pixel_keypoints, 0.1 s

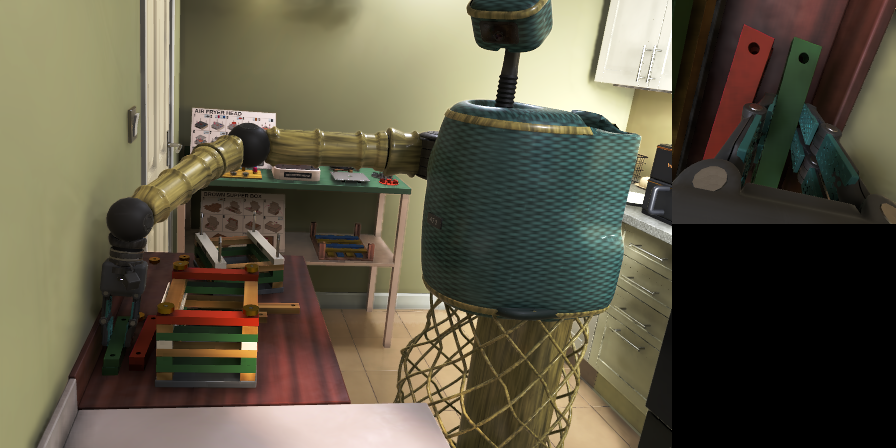R -433 219 1183, -14 99 10, -97 -11 -23, 28. Base. Camera 626, 9 -95 -29

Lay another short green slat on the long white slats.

R289572499289660497278660502 B500500500
